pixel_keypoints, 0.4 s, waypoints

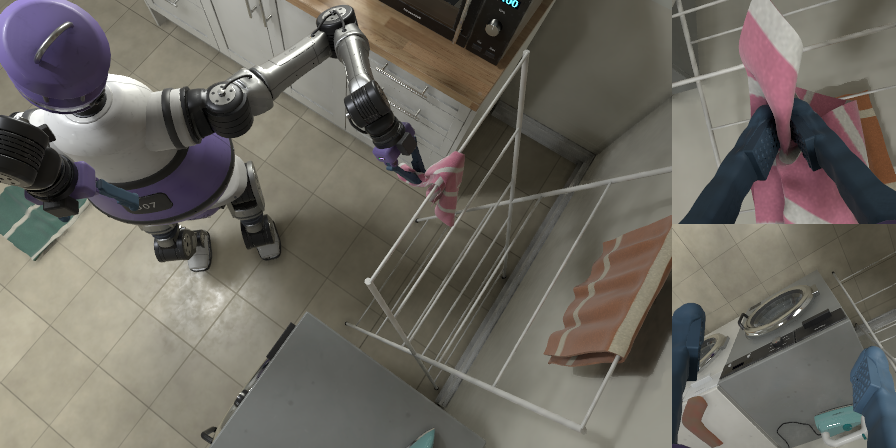R -397 -29 751, 1 28 96, 99 -16 4, 100. L 176 -106 979, 56 58 59, 58 -78 22, 2. Camera 2104, -1 -28 -96

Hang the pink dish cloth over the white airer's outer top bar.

R220432500 L553379525582426524576441523
